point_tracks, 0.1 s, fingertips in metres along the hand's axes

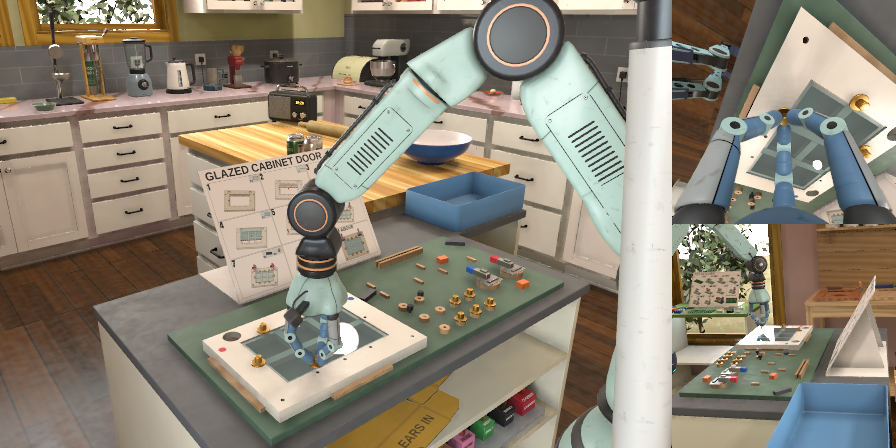R -30 210 900, -1 93 36, -64 -28 72, 7, tips 0 -11 146, 11 6 146, -10 6 147. Base. Camera 586, 0 -94 -35
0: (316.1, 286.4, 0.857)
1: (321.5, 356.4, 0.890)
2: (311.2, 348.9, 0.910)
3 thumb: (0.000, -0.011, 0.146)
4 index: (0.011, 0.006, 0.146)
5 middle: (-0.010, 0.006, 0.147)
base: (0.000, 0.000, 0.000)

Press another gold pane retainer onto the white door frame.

0: (316.8, 288.5, 0.858)
1: (320.7, 357.3, 0.894)
2: (313.1, 351.7, 0.908)
3 thumb: (0.000, -0.005, 0.143)
4 index: (0.004, 0.002, 0.142)
5 middle: (-0.002, 0.001, 0.143)
